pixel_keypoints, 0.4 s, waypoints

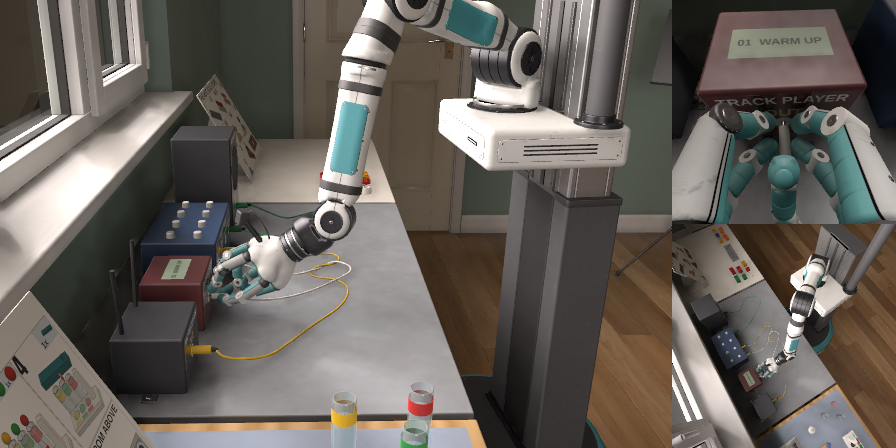R -207 126 1296, -82 54 21, 48 42 77, 25, tips 0 -26 147, 23 -8 147, 9 12 147, 12 -17 93, -14 -4 146. Base. Camera 1357, 1 -94 -35

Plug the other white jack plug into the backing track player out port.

R448550506391596504402608501t500500500i500500500m499500500r500500500l500500500 B500500500
